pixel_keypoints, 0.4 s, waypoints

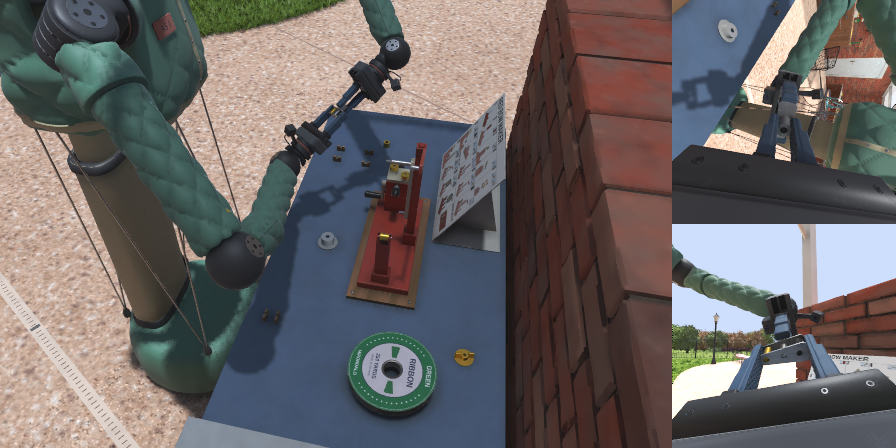R 3 -310 1516, 70 -72 2, 49 45 -75, 55. L 22 -329 1516, -69 72 -2, -53 -53 -66, 17. Base. Camera 1131, 0 -72 -70

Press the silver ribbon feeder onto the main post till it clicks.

R470379500495329497506339502 L536277500502313496512333504 B500500500
